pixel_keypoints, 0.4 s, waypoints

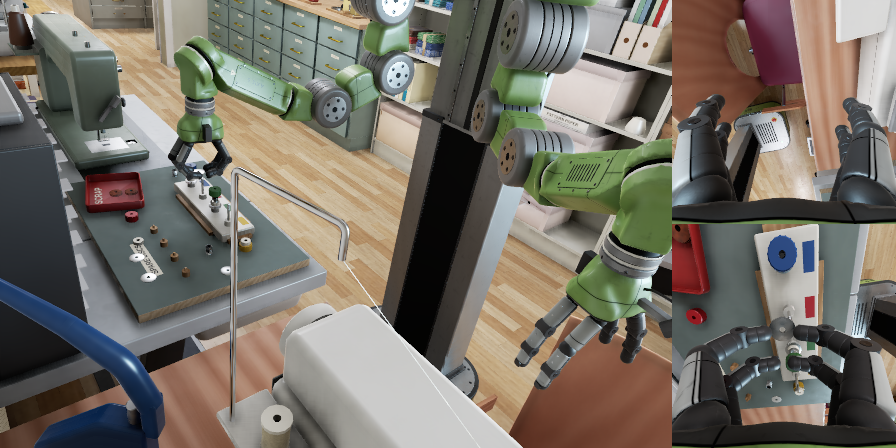R -300 -107 1104, -12 85 52, 85 -18 49, 21, tips 19 -19 131, 18 17 131, -18 11 129, -18 -12 129. L 313 172 643, -12 85 52, -92 11 -38, 126, tips 18 74 147, 18 -74 147, -18 -74 147, -18 74 147. Base. Camera 625, 12 -85 -52

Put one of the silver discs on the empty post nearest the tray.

R369352507364429510375427505t500507496i500490495m500496498r500504498 L775588500694714500777678500 B500500500
